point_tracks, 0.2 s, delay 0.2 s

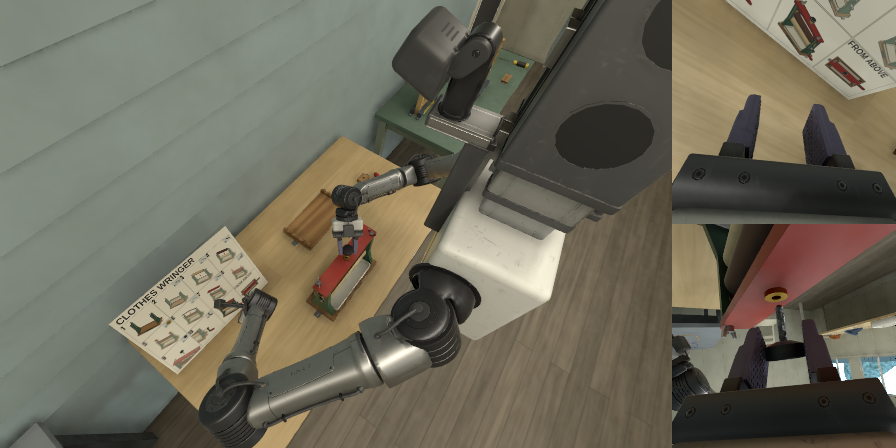R 38 83 1054, 3 96 28, 100 -5 6, 36. L -283 281 1040, -43 33 84, 23 -86 46, 44. Base. Camera 1203, 4 -53 -85
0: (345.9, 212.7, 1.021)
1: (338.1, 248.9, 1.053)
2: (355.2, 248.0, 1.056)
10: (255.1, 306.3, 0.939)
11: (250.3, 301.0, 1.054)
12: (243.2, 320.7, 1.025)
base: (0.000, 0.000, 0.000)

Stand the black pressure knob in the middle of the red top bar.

0: (346.0, 213.1, 1.024)
1: (343.4, 248.9, 1.057)
2: (349.6, 248.6, 1.058)
10: (255.2, 306.3, 0.939)
11: (250.3, 301.0, 1.054)
12: (243.2, 320.7, 1.025)
